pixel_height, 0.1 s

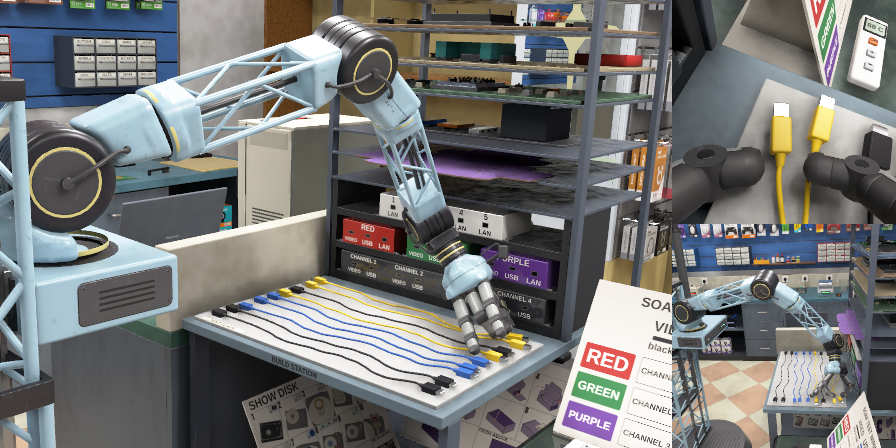R 352 559 1496, 55 74 -39, -41 -16 -90, 25, tips 0 -25 158, 30 125 157, 0 23 160, -30 123 158. Base. Camera 579, 1 23 97, 100 -3 0

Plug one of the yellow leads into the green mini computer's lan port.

R501327031500500500501t500499500i500499501m500499500r500502499 B500500500
